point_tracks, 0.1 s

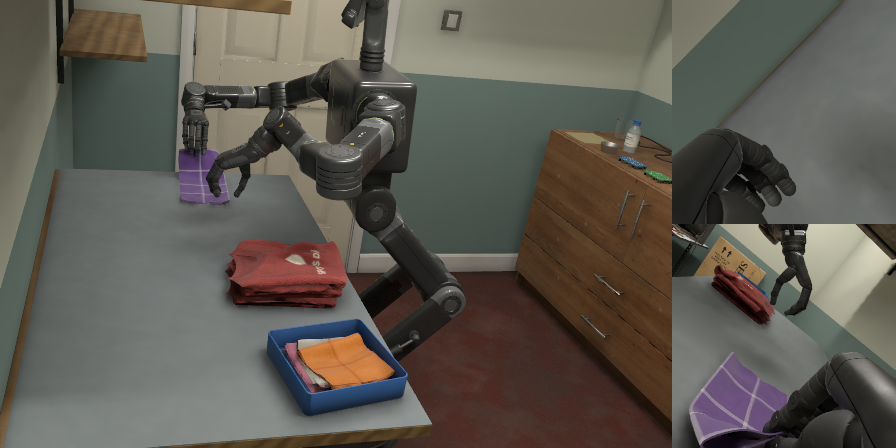R -407 -220 2139, 1 100 -8, 28 -8 -96, 0, tips 14 39 126, 22 51 126, 3 50 126, -13 47 122, -27 49 110. L -270 -83 1767, -20 90 39, 98 16 14, 31, tips 15 -24 124, 21 -69 125, 4 -69 125, -13 -70 122, -28 -72 109. Base. Camera 784, 13 -91 -40
0: (200.4, 111.2, 2.149)
1: (199.8, 150.9, 2.148)
2: (200.5, 149.6, 2.129)
3: (0.014, 0.039, 0.126)
4: (0.022, 0.051, 0.126)
5: (0.003, 0.050, 0.126)
6: (-0.013, 0.047, 0.122)
7: (-0.027, 0.049, 0.110)
10: (233.5, 144.5, 1.720)
11: (236.8, 191.4, 1.771)
12: (216.5, 188.1, 1.764)
13: (0.015, -0.024, 0.124)
14: (0.021, -0.069, 0.125)
15: (0.004, -0.069, 0.125)
16: (-0.013, -0.070, 0.122)
17: (-0.028, -0.072, 0.109)
base: (0.000, 0.000, 0.000)

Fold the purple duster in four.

0: (201.3, 108.3, 2.124)
1: (200.2, 148.6, 2.136)
2: (200.8, 148.1, 2.117)
3: (0.017, 0.065, 0.116)
4: (0.020, 0.036, 0.120)
5: (0.004, 0.044, 0.122)
6: (-0.013, 0.048, 0.122)
7: (-0.027, 0.050, 0.110)
10: (233.5, 144.5, 1.720)
11: (236.8, 191.4, 1.771)
12: (216.4, 188.1, 1.764)
17: (-0.028, -0.071, 0.109)
